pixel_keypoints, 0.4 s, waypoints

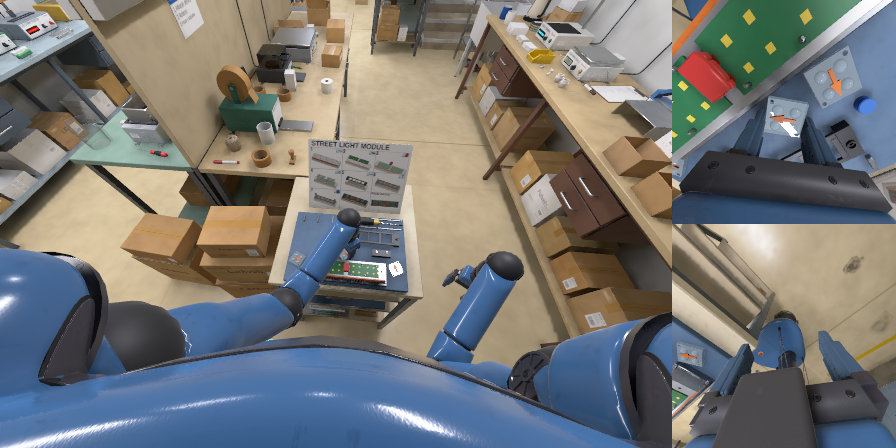R 414 224 741, 0 54 84, 79 52 -33, 94. L 41 107 896, 0 54 84, -60 -67 43, 49. Base. Camera 845, 0 -54 -84

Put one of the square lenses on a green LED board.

R643582500 L508507434504523441511540444 B500500500
